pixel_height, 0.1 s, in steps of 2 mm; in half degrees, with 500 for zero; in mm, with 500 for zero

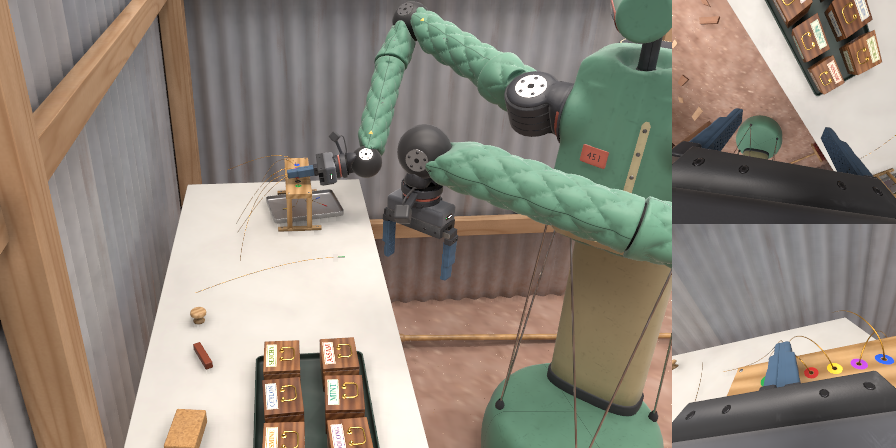R -119 801 1724, -99 14 -8, -8 0 100, 0. L 146 648 1033, 0 100 0, -76 0 65, 110. Camera 1740, 0 49 87, 100 0 0

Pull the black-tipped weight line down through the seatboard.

R294177463500500500512 L416259546500500500500
